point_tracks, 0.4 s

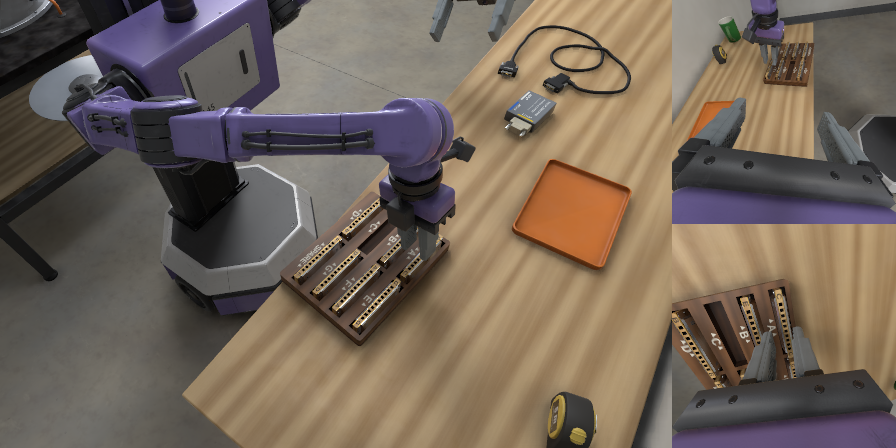R 126 31 691, 16 68 72, 72 42 -55, 25. L 217 -325 759, -33 94 -5, -77 -24 60, 94. Camera 638, -3 -60 -80
0: (414.9, 185.4, 0.604)
1: (405.5, 236.7, 0.703)
2: (429.5, 249.8, 0.678)
10: (486.0, -35.0, 0.765)
11: (433.3, 30.7, 0.793)
12: (496.8, 29.3, 0.725)

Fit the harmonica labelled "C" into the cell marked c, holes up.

0: (420.7, 200.2, 0.621)
1: (408.7, 246.7, 0.721)
2: (432.3, 260.4, 0.697)
10: (485.7, -35.2, 0.765)
11: (433.0, 30.5, 0.793)
12: (496.5, 29.1, 0.724)
